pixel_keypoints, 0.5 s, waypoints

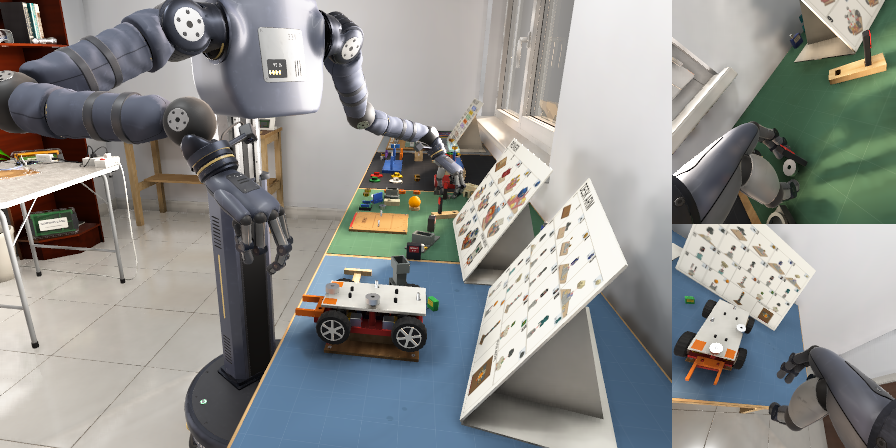R -111 53 680, 0 94 33, 86 17 -48, 36, tips 15 21 124, 24 72 125, 6 72 125, -10 40 66, -21 40 59. L 408 -112 1660, 0 95 33, -77 -21 61, 39, tips 14 -20 124, 24 -74 126, 7 -73 125, -10 -40 66, -21 -39 60. Base. Camera 1216, 0 -94 -33

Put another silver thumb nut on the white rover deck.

R420434500412546498439557501t501500500i500501500m500500500r500500500l500500499 L613408502604454500616457504t501495500i500505500m500504500r500500500l500500500
